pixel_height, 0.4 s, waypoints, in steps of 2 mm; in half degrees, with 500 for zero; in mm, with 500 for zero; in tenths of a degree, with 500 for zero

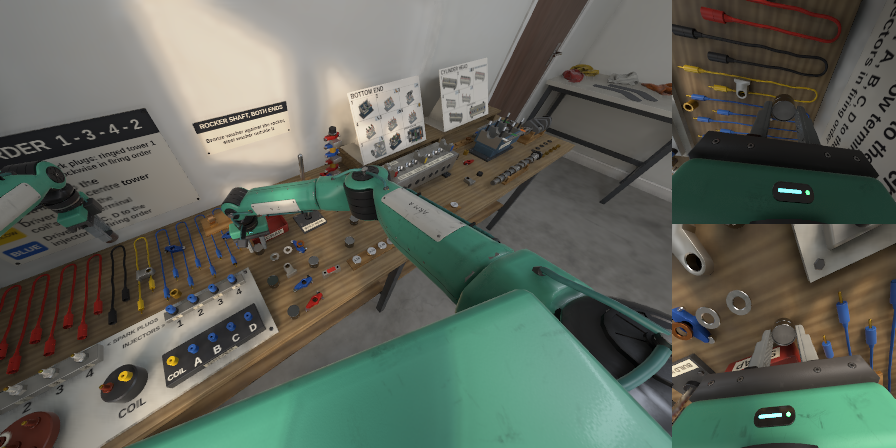R -272 647 453, 0 100 0, -94 0 -35, 34. L -703 538 426, 1 100 0, -56 0 83, 34. Base. Camera 1478, 0 76 65, 100 0 0

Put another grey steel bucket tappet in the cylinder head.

R255243424500500500487 L104235472500501500488 B500500500
